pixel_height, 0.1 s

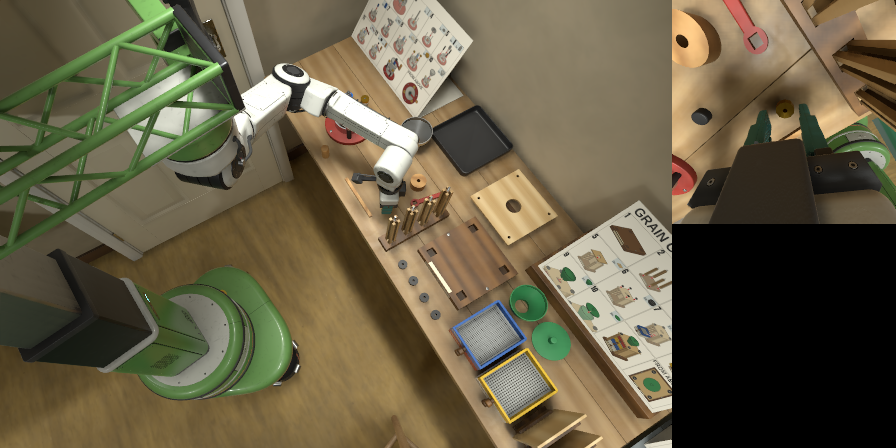R 100 1163 521, 0 100 0, -1 0 -100, 39. Base. Camera 1203, -4 93 37, 100 4 0

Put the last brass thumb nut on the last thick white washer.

R385203031 B500500500
